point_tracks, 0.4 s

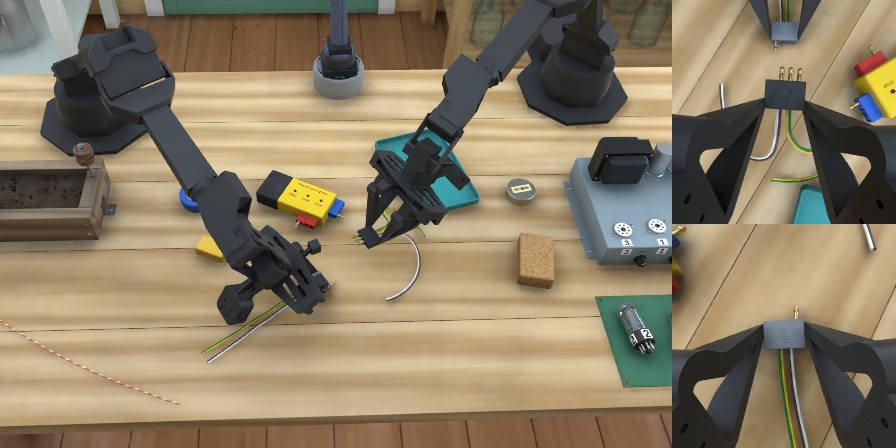R -30 91 1107, 46 28 84, 53 67 -51, 36. L 67 10 1105, -44 75 50, -51 -66 55, 34. Camera 1737, 2 -62 -78
0: (276.0, 262.7, 1.006)
1: (306.8, 267.9, 1.121)
2: (325.2, 293.2, 1.093)
10: (414.9, 169.6, 1.046)
11: (368.4, 218.0, 1.120)
12: (386.9, 240.8, 1.091)

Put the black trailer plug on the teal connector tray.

0: (273.6, 260.2, 1.003)
1: (301.1, 261.8, 1.123)
2: (324.4, 294.2, 1.088)
10: (430.6, 138.3, 1.059)
11: (387.8, 190.0, 1.135)
12: (402.0, 207.7, 1.110)
